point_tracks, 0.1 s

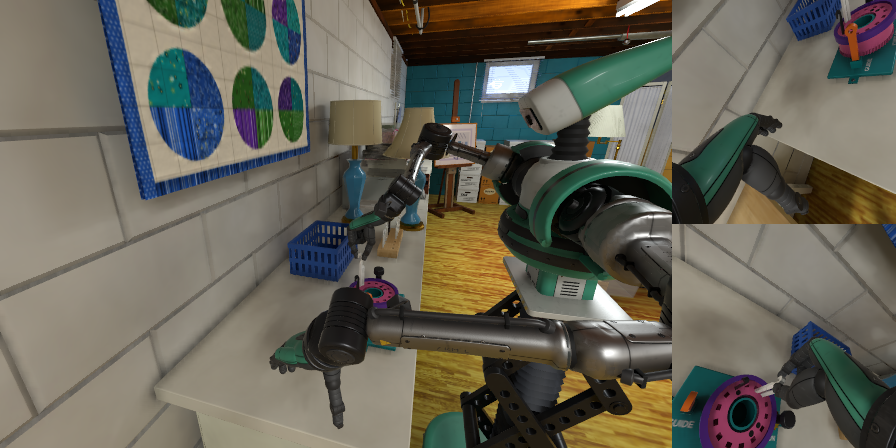R 67 85 842, -1 94 35, -86 -19 47, 1, tips 15 35 124, 16 57 126, 7 45 62, -11 42 56, -22 42 51. L -32 264 487, 0 95 33, 56 27 -79, 96, tips 15 17 120, 21 -111 122, 4 -112 123, -12 -112 118, -28 -109 99. Base. Camera 548, -1 -94 -34
0: (360.9, 212.5, 0.800)
1: (362.5, 254.6, 0.837)
2: (355.6, 252.8, 0.847)
3: (0.015, 0.035, 0.124)
4: (0.016, 0.057, 0.126)
5: (0.007, 0.045, 0.062)
6: (-0.011, 0.042, 0.056)
7: (-0.022, 0.042, 0.051)
10: (312.7, 325.0, 0.448)
11: (334.9, 415.4, 0.442)
12: (298.1, 364.7, 0.533)
13: (0.015, 0.017, 0.120)
14: (0.021, -0.111, 0.122)
15: (0.004, -0.112, 0.123)
16: (-0.012, -0.112, 0.118)
17: (-0.028, -0.109, 0.099)
base: (0.000, 0.000, 0.000)

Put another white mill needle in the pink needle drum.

0: (360.8, 212.4, 0.800)
1: (362.3, 254.4, 0.837)
2: (355.8, 252.8, 0.847)
3: (0.017, 0.047, 0.120)
4: (0.018, 0.044, 0.122)
6: (-0.011, 0.043, 0.056)
10: (312.8, 325.0, 0.448)
11: (335.0, 415.4, 0.442)
12: (298.2, 364.6, 0.533)
15: (0.004, -0.111, 0.123)
16: (-0.013, -0.112, 0.119)
